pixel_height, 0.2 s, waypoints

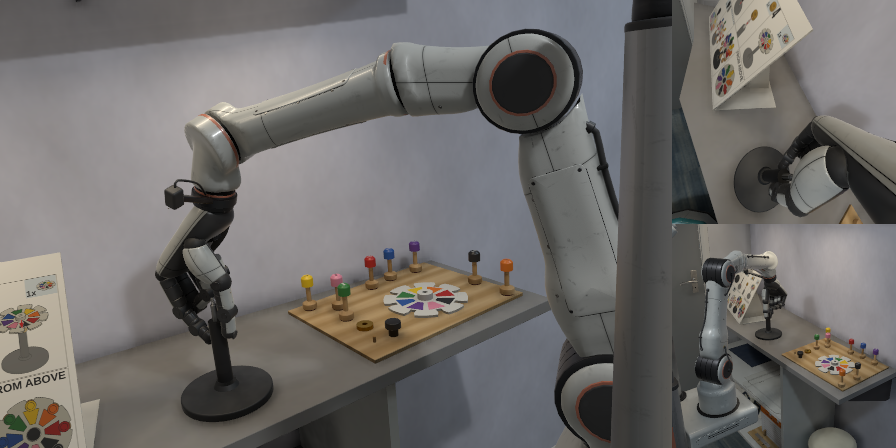R -219 355 780, 28 95 -14, -85 31 42, 11, tips 22 43 177, 23 87 178, 9 64 89, -15 61 80, -31 60 73. Base. Camera 469, -2 26 97, 100 10 0

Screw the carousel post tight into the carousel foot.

R216327115501539499489t500510497i501492498m500500500r500500499l501500500 B500500500
